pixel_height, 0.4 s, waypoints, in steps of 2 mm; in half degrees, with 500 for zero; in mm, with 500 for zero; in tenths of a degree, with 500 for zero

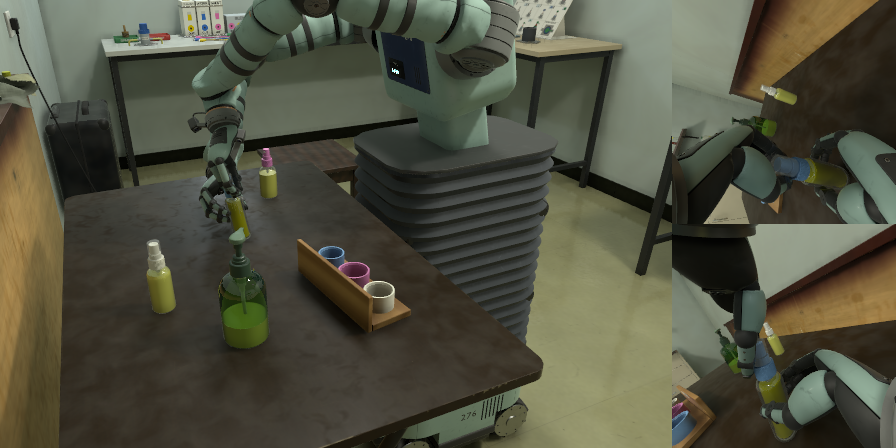R -199 438 951, 66 35 -67, -72 4 -69, 24, tips 16 20 105, 19 57 106, 3 57 106. L -192 392 944, 34 94 -5, 12 1 99, 1, tips 6 -35 101, 14 -49 105, 5 -48 104. Base. Camera 1235, 0 44 90, 100 1 0

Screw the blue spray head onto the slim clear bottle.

R235212397501500500485t500545476i497465482m501480491 L234189421500499500545t510531503i503484500m501484501 B500500500
